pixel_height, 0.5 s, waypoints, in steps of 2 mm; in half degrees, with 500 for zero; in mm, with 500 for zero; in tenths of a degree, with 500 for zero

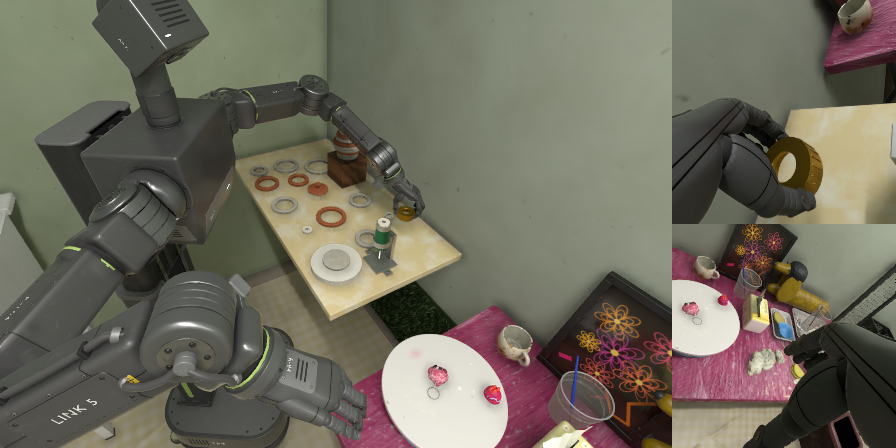R -18 427 170, 0 100 0, 100 0 -5, 81, tips 13 -10 103, 18 89 104, 3 90 105, -11 90 102, -24 88 86. L 232 661 833, 1 100 0, -96 1 26, 47, tips 13 -9 105, 18 -68 105, 3 -69 106, -11 -63 102, -23 -63 92. Base. Camera 1574, 1 65 76, 100 -2 0

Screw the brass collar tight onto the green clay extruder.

R314402573 L391205496500527501486t501470493i500518497m501512498r501503499l500500500 B500500500
